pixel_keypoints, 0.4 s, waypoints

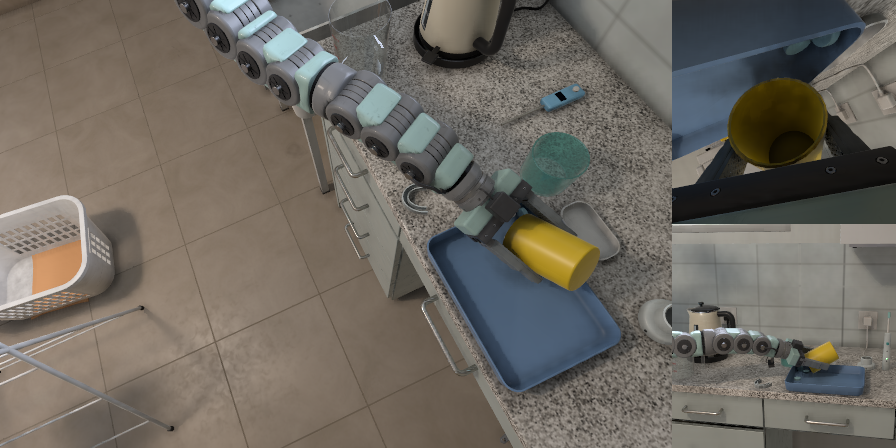R 334 48 631, 78 63 6, 63 -78 0, 74. Base. Camera 695, -8 -37 -92

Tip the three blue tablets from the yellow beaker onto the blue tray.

R652472496691575502728514490 B500500500
